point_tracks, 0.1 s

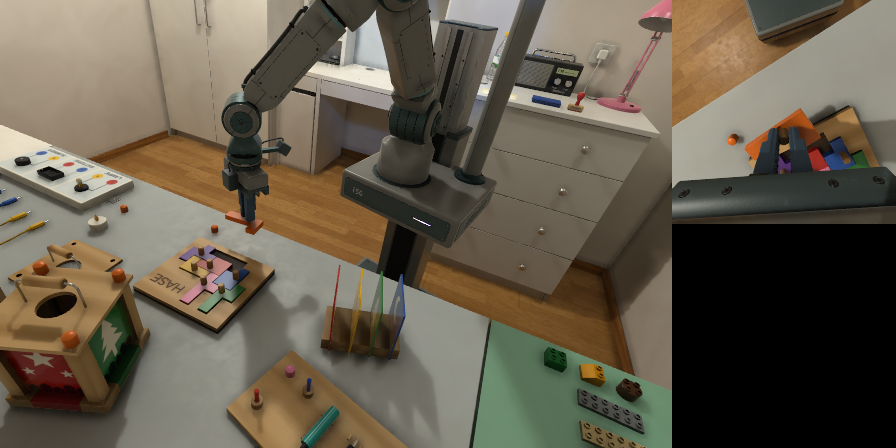R -197 -24 801, -10 80 59, 62 51 -59, 11. Base. Camera 560, 10 -81 -58
0: (244.2, 164.1, 0.731)
1: (243.5, 209.1, 0.811)
2: (250.1, 215.9, 0.792)
base: (0.000, 0.000, 0.000)

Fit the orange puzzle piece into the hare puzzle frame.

0: (231.0, 174.8, 0.693)
1: (232.8, 222.2, 0.769)
2: (236.5, 227.3, 0.756)
